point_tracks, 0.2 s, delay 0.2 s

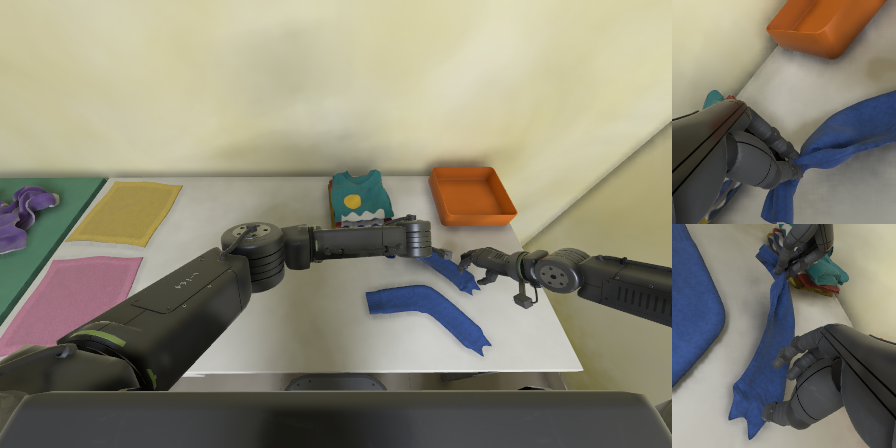R 346 131 639, 1 58 81, -62 -64 46, 35, tips 9 16 105, 22 64 106, 1 64 106, -11 65 103, -25 64 93. L 182 56 681, 0 59 81, -21 79 -57, 0, tips 13 -30 105, 19 -43 106, 3 -42 107, -11 -39 103, -23 -40 92. Base. Head 0 54. Camera 1425, 0 -58 -81
0: (495.0, 251.3, 0.541)
1: (480.5, 282.5, 0.626)
2: (461.7, 266.6, 0.652)
3: (0.009, 0.016, 0.105)
4: (0.022, 0.064, 0.106)
5: (0.001, 0.064, 0.106)
6: (-0.011, 0.065, 0.103)
7: (-0.025, 0.064, 0.093)
10: (413.1, 217.0, 0.584)
11: (401.9, 246.9, 0.675)
12: (402.3, 240.7, 0.687)
13: (0.013, -0.030, 0.105)
14: (0.019, -0.043, 0.106)
15: (0.003, -0.042, 0.107)
16: (-0.011, -0.039, 0.103)
17: (-0.023, -0.040, 0.092)
base: (0.000, 0.000, 0.000)
head: (-0.002, 0.948)

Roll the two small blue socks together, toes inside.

0: (488.9, 252.2, 0.555)
1: (477.7, 284.5, 0.637)
2: (455.3, 265.4, 0.669)
3: (0.012, 0.009, 0.104)
4: (0.019, 0.069, 0.106)
5: (0.002, 0.069, 0.105)
6: (-0.010, 0.068, 0.103)
7: (-0.024, 0.071, 0.092)
10: (413.1, 217.1, 0.584)
11: (401.9, 246.9, 0.675)
12: (402.3, 240.7, 0.687)
13: (0.019, -0.073, 0.079)
14: (0.014, -0.018, 0.092)
15: (0.005, -0.026, 0.098)
16: (-0.010, -0.039, 0.103)
